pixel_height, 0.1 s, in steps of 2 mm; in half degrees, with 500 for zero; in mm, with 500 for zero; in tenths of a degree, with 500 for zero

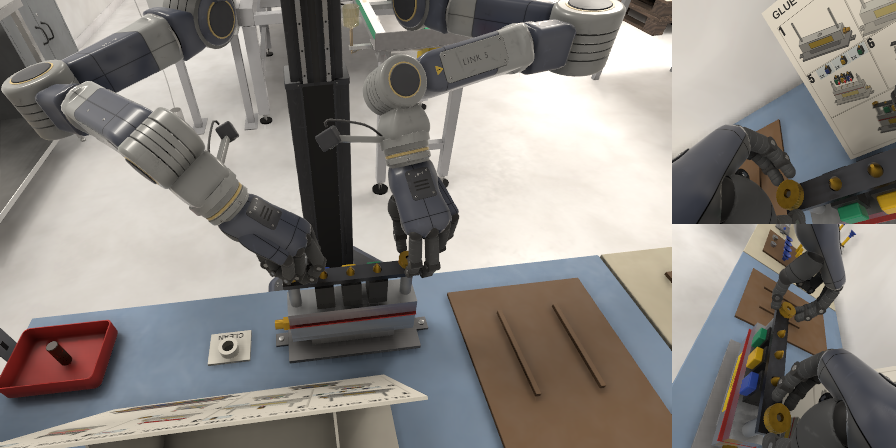R -86 450 381, 0 100 0, 99 0 -17, 30, tips 15 24 124, 24 70 126, 6 69 125, -10 40 66, -22 39 60. L 85 451 400, 0 100 -1, -31 0 95, 30, tips 15 -24 124, 24 -69 125, 6 -70 125, -10 -41 65, -21 -39 60. Base. Camera 1483, -3 69 72, 100 4 0

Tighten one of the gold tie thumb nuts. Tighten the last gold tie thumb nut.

R288270516500449501501t500500500i500501500r500499500l500500500 L407256516501449499501t500500500i500500500m500500500r500501501l500500500 B500500500
